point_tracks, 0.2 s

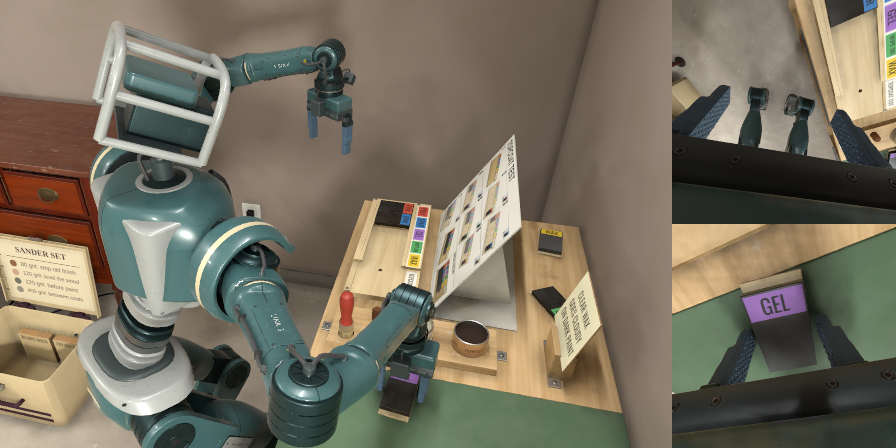R 121 307 1024, -1 83 56, 94 20 -27, 67. L -16 -203 1337, -1 83 56, 67 42 -61, 110. Base. Camera 845, 1 -83 -56
0: (405.5, 341.9, 0.957)
1: (377.5, 381.1, 1.036)
2: (423.1, 394.2, 1.012)
10: (328.3, 92.3, 1.270)
11: (346.5, 148.7, 1.297)
12: (311.3, 131.2, 1.377)
base: (0.000, 0.000, 0.000)

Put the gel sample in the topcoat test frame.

0: (405.5, 342.5, 0.958)
1: (386.6, 384.2, 1.032)
2: (413.7, 392.0, 1.018)
10: (328.5, 92.5, 1.270)
11: (346.6, 148.8, 1.297)
12: (311.4, 131.3, 1.377)
